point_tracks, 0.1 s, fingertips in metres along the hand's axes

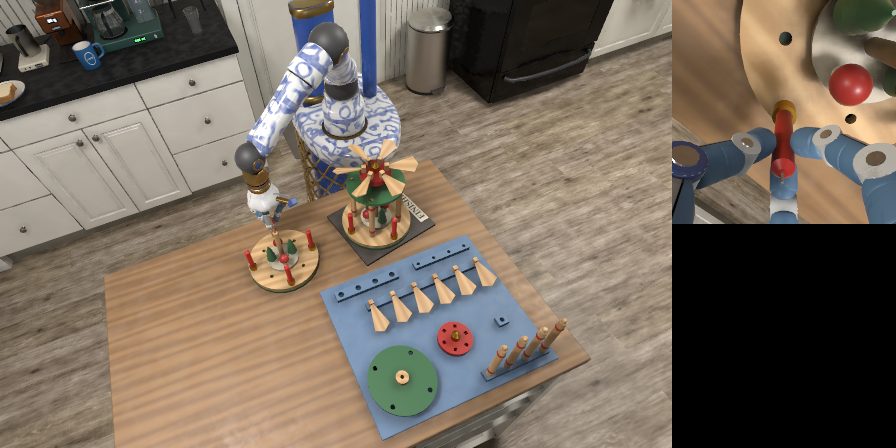R -187 -9 1221, 8 60 80, -77 54 -33, 12, tips 0 -15 147, 12 7 147, -12 6 147. Base. Camera 1033, -8 -61 -79
0: (261.1, 192.6, 1.125)
1: (274.6, 217.1, 1.226)
2: (265.6, 223.0, 1.215)
3 thumb: (0.000, -0.015, 0.147)
4 index: (0.012, 0.007, 0.147)
5 middle: (-0.012, 0.006, 0.147)
base: (0.000, 0.000, 0.000)

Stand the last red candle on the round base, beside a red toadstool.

0: (259.7, 188.1, 1.111)
1: (273.9, 212.9, 1.213)
2: (263.8, 219.4, 1.201)
3 thumb: (0.000, -0.015, 0.146)
4 index: (0.014, 0.008, 0.146)
5 middle: (-0.014, 0.008, 0.146)
